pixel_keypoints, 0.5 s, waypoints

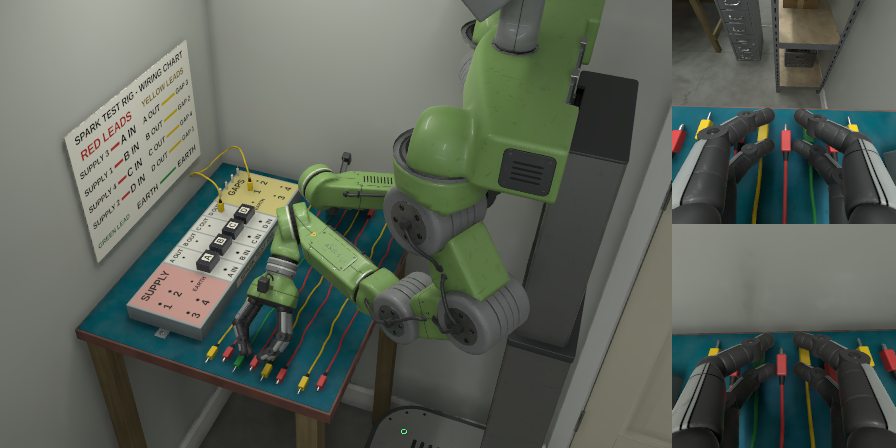R 36 -68 1729, 27 3 96, 93 24 -27, 18, tips 18 -17 146, 18 17 146, -18 18 147, -18 -18 147. L -150 240 1354, -29 95 -14, -93 -24 26, 19, tips 18 17 146, 18 -17 146, -18 -18 146, -18 18 147. Base. Camera 1092, 2 -77 -64

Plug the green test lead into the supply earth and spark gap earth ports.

R513460498516462498534468497t500500500i500501500m500501500r500500500 L452606498423693498444703497t500500500i500500500m500499500r500500500 B500500500
